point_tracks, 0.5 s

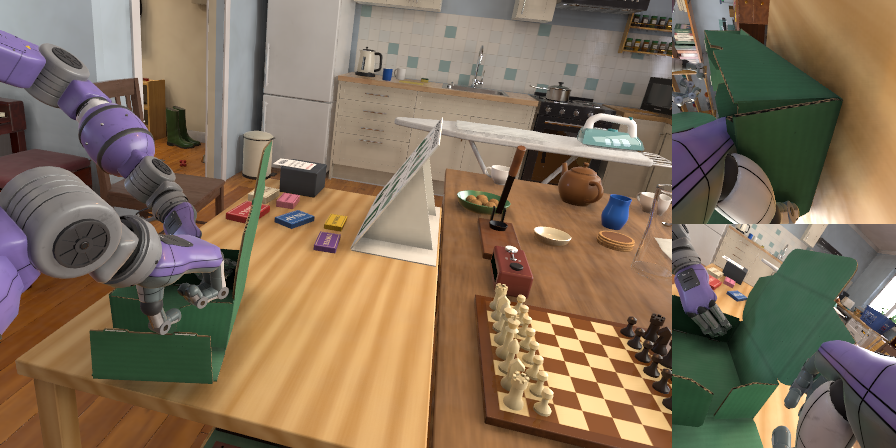R -171 105 564, 0 83 56, 53 -48 70, 11, tips 17 29 107, 17 65 108, 7 43 74, -10 40 66. L -202 87 865, 73 60 32, -9 -38 92, 5, tips 14 -36 123, 21 -57 123, 4 -56 123, -12 -55 121. Base. Camera 1230, 11 -92 -36
0: (168.6, 228.4, 0.496)
1: (178.6, 321.0, 0.553)
2: (198.0, 305.0, 0.574)
3: (0.017, 0.029, 0.107)
4: (0.017, 0.065, 0.108)
5: (0.007, 0.043, 0.074)
6: (-0.010, 0.040, 0.066)
10: (165.5, 231.5, 0.826)
11: (222.9, 268.2, 0.876)
12: (221.2, 274.8, 0.853)
13: (0.014, -0.036, 0.123)
14: (0.021, -0.057, 0.123)
15: (0.004, -0.056, 0.123)
16: (-0.012, -0.055, 0.121)
base: (0.000, 0.000, 0.000)

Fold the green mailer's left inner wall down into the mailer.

0: (169.7, 229.0, 0.497)
1: (179.4, 321.3, 0.554)
2: (198.7, 305.5, 0.575)
3: (0.017, 0.028, 0.107)
5: (0.007, 0.044, 0.074)
10: (164.4, 239.0, 0.816)
11: (222.6, 271.9, 0.876)
12: (222.3, 278.0, 0.858)
13: (0.016, -0.049, 0.119)
14: (0.021, -0.054, 0.123)
15: (0.005, -0.053, 0.122)
16: (-0.012, -0.054, 0.121)
